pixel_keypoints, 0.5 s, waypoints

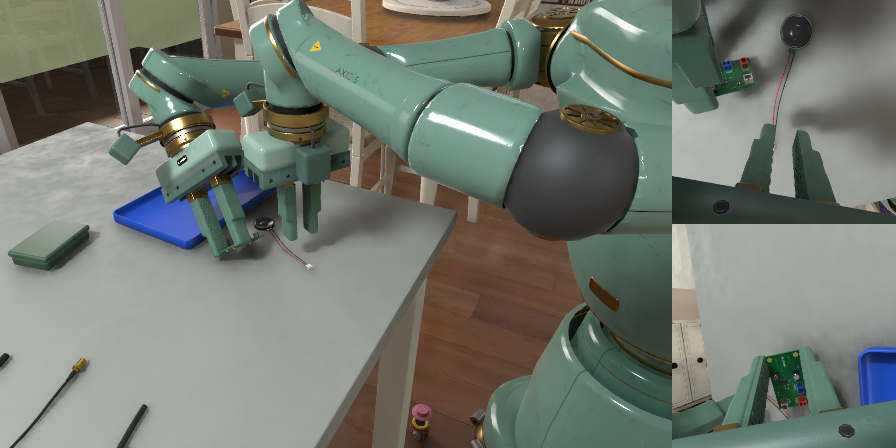R -128 20 619, 38 92 -9, -75 36 55, 29. L -43 2 623, -1 85 53, 84 -28 46, 18. Camera 371, 2 -85 -52

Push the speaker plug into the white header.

R358388499398519512388527487 L463403485480533488453548485
